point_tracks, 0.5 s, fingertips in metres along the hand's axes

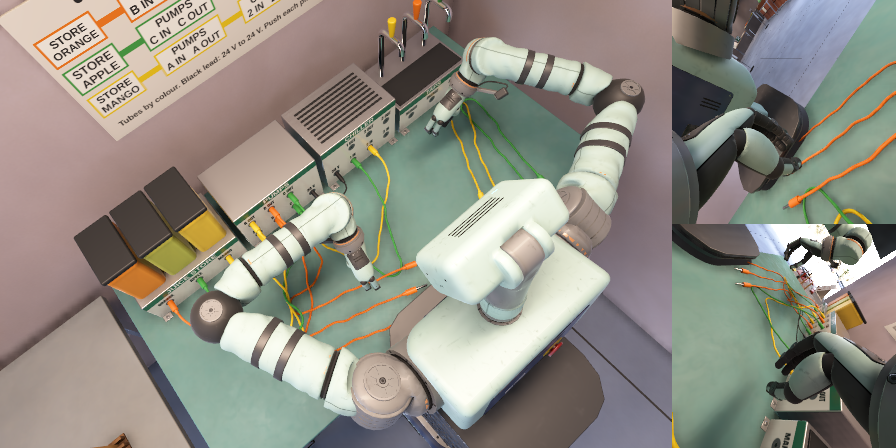R 260 -241 1114, 2 31 95, -77 61 -18, 20, tips 12 23 104, 18 55 105, 4 55 105. L 65 118 993, 20 34 92, -50 -77 39, 20, tips 12 -23 104, 18 -55 105, 3 -56 106. Base. Camera 1104, -10 -39 -92
0: (449.7, 99.2, 1.001)
1: (444.7, 122.4, 1.118)
2: (433.1, 131.5, 1.111)
3 thumb: (0.012, 0.023, 0.104)
4 index: (0.018, 0.055, 0.105)
5 middle: (0.004, 0.055, 0.105)
10: (356.0, 262.4, 0.883)
11: (359.5, 268.8, 1.001)
12: (368.9, 283.4, 0.985)
13 thumb: (0.012, -0.023, 0.104)
14 index: (0.018, -0.055, 0.105)
15 middle: (0.003, -0.056, 0.106)
base: (0.000, 0.000, 0.000)

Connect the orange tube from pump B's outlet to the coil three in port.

0: (449.8, 99.1, 1.001)
1: (444.8, 122.3, 1.119)
2: (433.2, 131.3, 1.111)
5 middle: (0.003, 0.056, 0.105)
10: (366.7, 277.1, 0.935)
11: (370.4, 282.1, 1.053)
12: (377.1, 297.4, 1.036)
13 thumb: (0.012, -0.023, 0.105)
14 index: (0.018, -0.056, 0.105)
15 middle: (0.003, -0.055, 0.105)
